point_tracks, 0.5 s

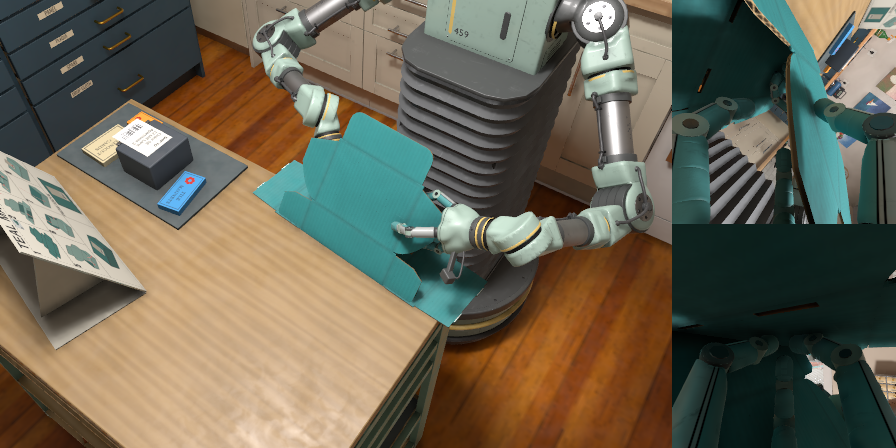R 26 -13 1324, 25 97 -1, 92 -24 -31, 14, tips 0 -15 146, 13 7 146, -13 8 146. L 147 -3 1213, -71 -12 70, -70 20 -68, 63, tips 0 40 147, 34 -20 147, -34 -19 147. Base. Camera 1031, -1 -64 -77
0: (333.3, 162.2, 1.326)
1: (340.1, 218.8, 1.329)
2: (354.8, 214.9, 1.319)
3: (0.000, -0.015, 0.146)
4: (0.013, 0.007, 0.146)
5: (-0.013, 0.008, 0.146)
10: (462.8, 229.3, 1.130)
11: (396.8, 225.7, 1.185)
12: (423.3, 217.3, 1.241)
13: (0.000, 0.040, 0.147)
14: (0.034, -0.020, 0.147)
15: (-0.034, -0.019, 0.147)
base: (0.000, 0.000, 0.000)

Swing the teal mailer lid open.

0: (334.5, 166.1, 1.334)
1: (337.0, 223.3, 1.344)
2: (360.6, 217.2, 1.327)
3: (0.000, -0.027, 0.151)
4: (0.032, 0.013, 0.151)
10: (467.2, 229.5, 1.148)
11: (404.9, 222.3, 1.210)
12: (427.2, 222.3, 1.259)
13: (0.000, 0.036, 0.146)
15: (-0.034, -0.020, 0.147)
